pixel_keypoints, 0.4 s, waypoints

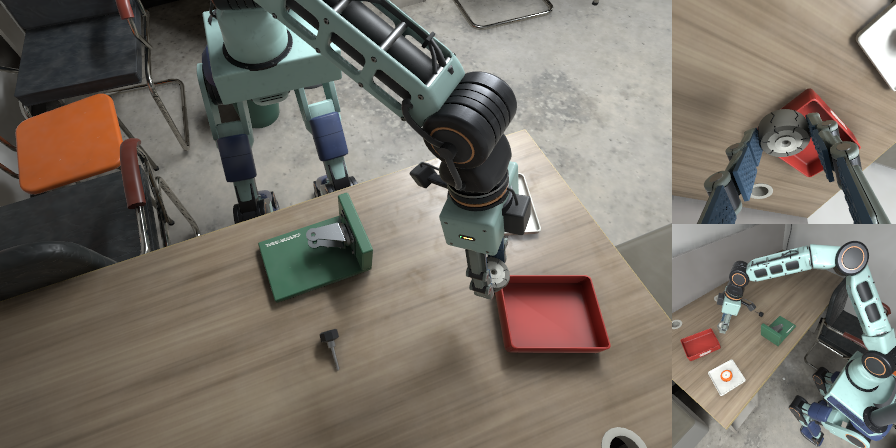R 222 65 590, 35 58 74, 46 -79 40, 49. Base. Camera 693, -5 -47 -88

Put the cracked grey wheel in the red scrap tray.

R725511513711614505730570491 B500500500
